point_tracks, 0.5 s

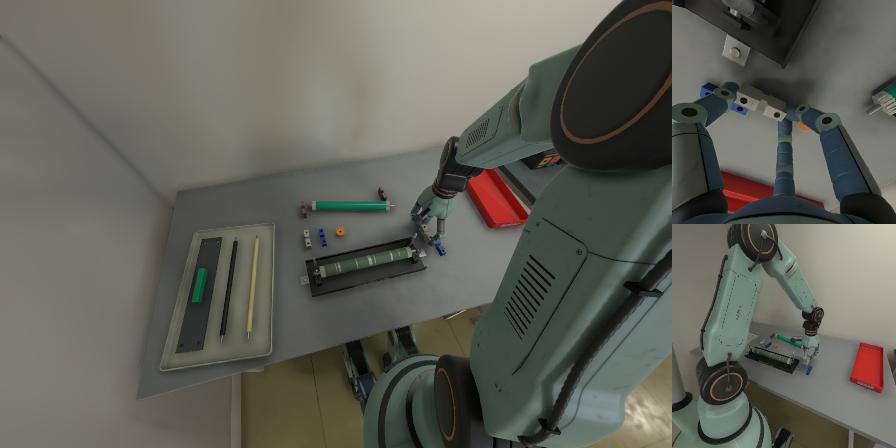R 262 2 672, -1 56 83, -23 -81 54, 36, tips 0 -62 147, 7 5 146, -7 5 146. Base. Head -14 56. Camera 591, 0 -56 -83
0: (437.9, 197.3, 0.572)
1: (426.6, 231.3, 0.656)
2: (418.3, 216.1, 0.687)
3: (0.000, -0.062, 0.147)
4: (0.007, 0.005, 0.146)
5: (-0.007, 0.005, 0.146)
base: (0.000, 0.000, 0.000)
head: (-0.245, 0.978)

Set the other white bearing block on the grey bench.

0: (436.3, 200.0, 0.581)
1: (424.9, 232.0, 0.668)
2: (417.7, 218.6, 0.694)
3: (0.000, -0.070, 0.146)
4: (0.005, 0.004, 0.145)
5: (-0.005, 0.003, 0.145)
